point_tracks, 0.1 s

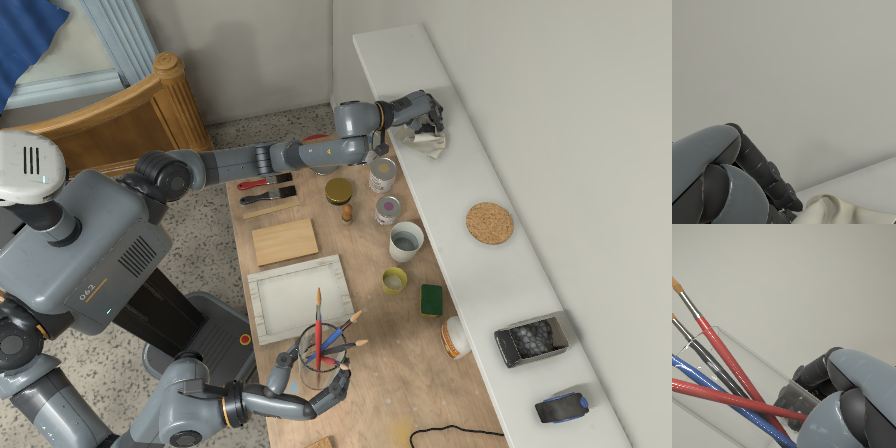R -12 197 670, 64 -69 35, 77 57 -29, 40, tips 17 16 123, 26 73 124, 6 71 124, -15 72 120. L 236 -231 1049, 66 27 70, -66 66 36, 0, tips 16 -37 124, 24 -49 125, 6 -48 125, -13 -48 121. Camera 2240, 1 -45 -89
0: (271.9, 421.6, 0.627)
1: (311.7, 341.3, 0.678)
2: (342.3, 367.4, 0.661)
3: (0.017, 0.016, 0.123)
4: (0.026, 0.073, 0.124)
5: (0.006, 0.071, 0.124)
6: (-0.015, 0.072, 0.120)
10: (407.8, 101.3, 0.964)
11: (432.4, 127.9, 1.053)
12: (438.7, 121.6, 1.045)
13: (0.016, -0.037, 0.124)
14: (0.024, -0.049, 0.125)
15: (0.006, -0.048, 0.125)
16: (-0.013, -0.048, 0.121)

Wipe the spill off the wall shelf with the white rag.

0: (272.1, 419.5, 0.627)
1: (315.5, 342.4, 0.676)
2: (338.7, 362.1, 0.663)
3: (0.019, 0.043, 0.118)
4: (0.026, 0.056, 0.120)
5: (0.006, 0.061, 0.120)
6: (-0.016, 0.067, 0.119)
10: (402.8, 90.0, 0.985)
11: (426.9, 117.2, 1.074)
12: (433.1, 111.0, 1.066)
13: (0.021, -0.067, 0.110)
14: (0.022, -0.030, 0.116)
15: (0.006, -0.039, 0.120)
